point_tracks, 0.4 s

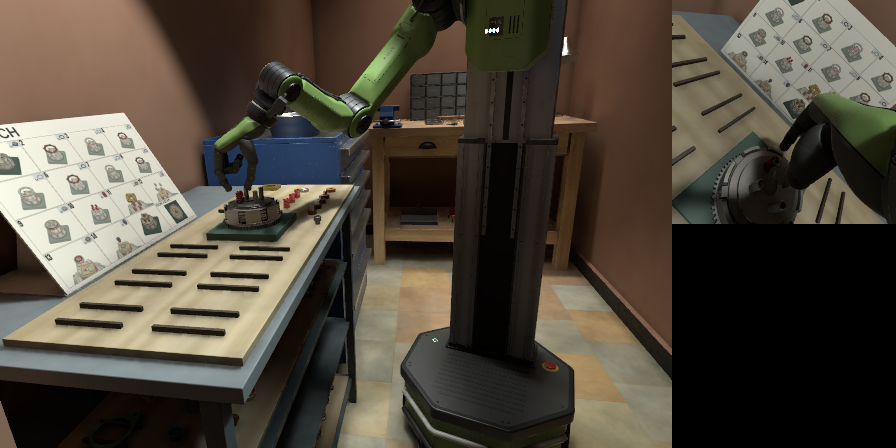R -204 -81 873, 4 95 31, -99 7 -8, 13, tips 15 27 125, 15 66 125, 7 44 72, -10 40 66. Base. Camera 1121, -5 -95 -31
0: (229.8, 124.5, 0.835)
1: (244.5, 183.2, 0.874)
2: (228.6, 184.2, 0.872)
3: (0.015, 0.027, 0.125)
4: (0.015, 0.066, 0.125)
5: (0.007, 0.044, 0.072)
6: (-0.010, 0.040, 0.066)
base: (0.000, 0.000, 0.000)

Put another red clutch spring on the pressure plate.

0: (228.8, 115.9, 0.831)
1: (243.9, 175.3, 0.869)
2: (227.8, 176.2, 0.868)
5: (0.006, 0.044, 0.074)
